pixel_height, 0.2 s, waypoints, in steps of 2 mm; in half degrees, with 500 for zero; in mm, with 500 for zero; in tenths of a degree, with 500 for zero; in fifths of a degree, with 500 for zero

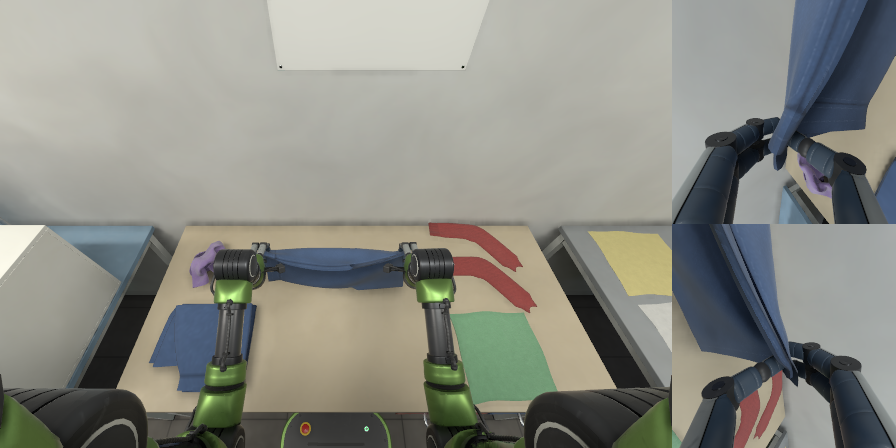R 210 713 451, 0 56 83, -1 -83 56, 0, tips 0 -7 140, 12 9 145, -12 11 145. L -219 712 450, 0 55 83, 0 83 -55, 1, tips 0 8 142, 12 -10 145, -12 -9 144. Base. Head 0 52. Camera 1761, 0 78 62, 100 0 0

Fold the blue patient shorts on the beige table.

R404252525501500500500t500517490i500484492m500481491 L263252525500500500499t500481488i500519491m500517492 B501499500 E501500
